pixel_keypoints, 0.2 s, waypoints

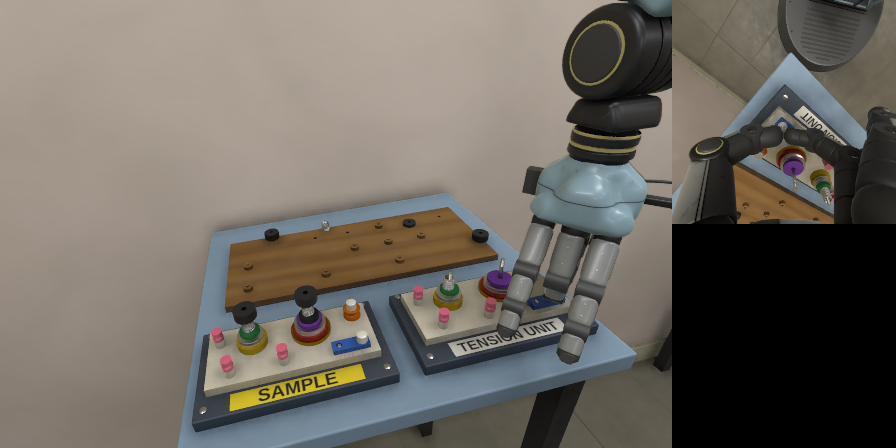R 288 82 474, 4 88 47, -62 39 -68, 0, tips 0 -13 157, 30 113 167, 0 10 159, -30 117 164. Base. Camera 382, -8 -86 -50

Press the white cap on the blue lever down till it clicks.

R744472506721586515716606496t500494501i500509493m500508502r500508494 B500500500
